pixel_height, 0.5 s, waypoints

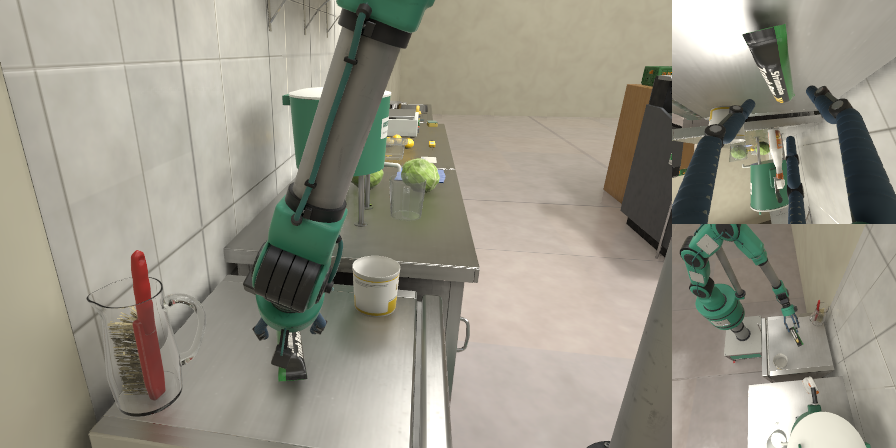R -91 462 697, -12 70 71, -80 36 -49, 90. Camera 522, 0 37 93, 100 1 0

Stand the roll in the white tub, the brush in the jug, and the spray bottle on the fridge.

R289337012500500500500
